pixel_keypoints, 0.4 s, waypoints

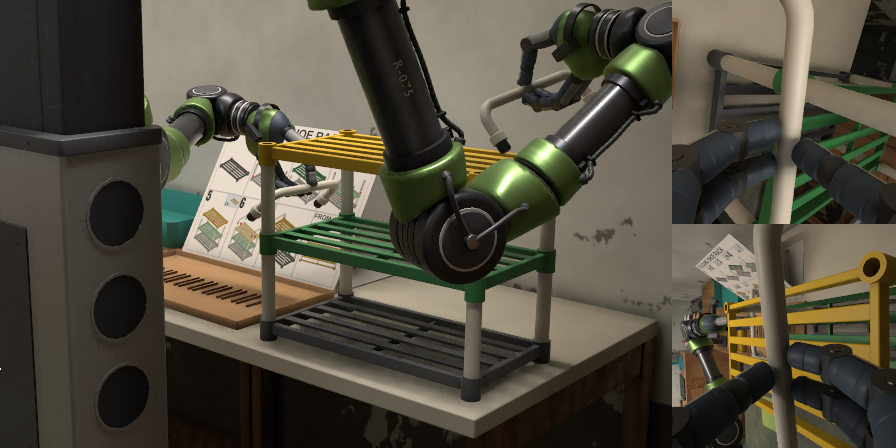R 260 -181 1393, -41 37 83, 49 86 -14, 6, tips 0 -13 144, 12 10 145, -12 10 145. L -51 -66 1752, 58 78 -23, 61 -60 -51, 6, tips 0 13 143, 12 -10 146, -12 -10 146. Base. Camera 541, 1 -97 -22

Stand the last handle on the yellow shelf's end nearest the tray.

R763260501689287495694309498t500527486i500474485m500473484 L404322492458367482454383479t500470482i500524487m500525486 B500500500
